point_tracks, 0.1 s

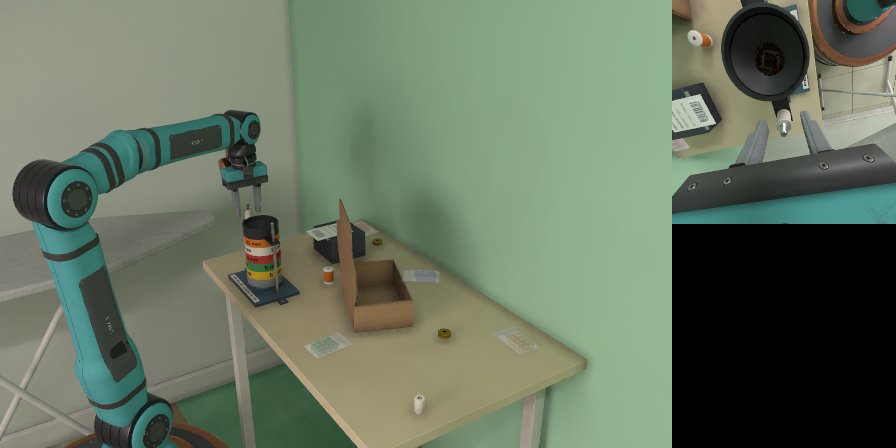R -234 -38 1776, 3 91 40, -87 22 -43, 45. Camera 870, -3 -91 -41
0: (242.8, 165.6, 1.728)
1: (258.2, 205.9, 1.791)
2: (235.4, 211.2, 1.762)

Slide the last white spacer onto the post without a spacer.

0: (242.8, 164.7, 1.726)
1: (258.3, 205.0, 1.788)
2: (235.5, 210.3, 1.760)
